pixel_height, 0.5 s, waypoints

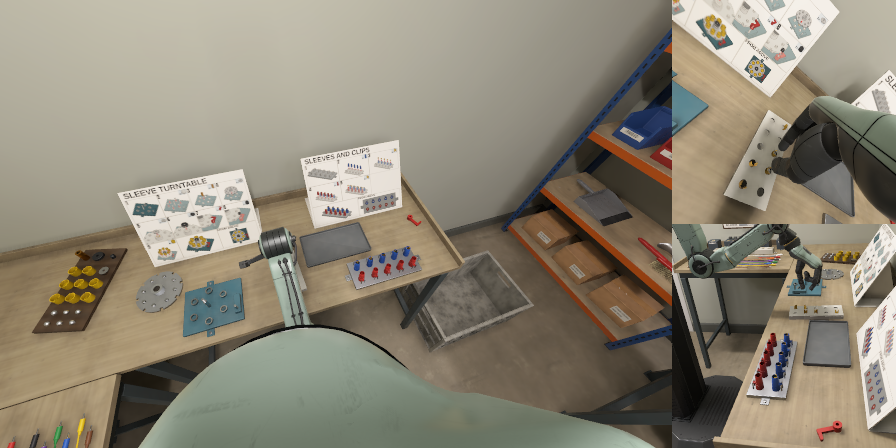R -184 761 433, 7 99 -10, -29 11 95, 5, tips 20 39 149, 21 74 150, 8 52 90, -13 49 80. Base. Head -17 52. Camera 884, 0 79 62, 100 0 0

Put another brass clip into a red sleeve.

R286284068513549505501t500500500i500500500m500500500r500500499 B500500500
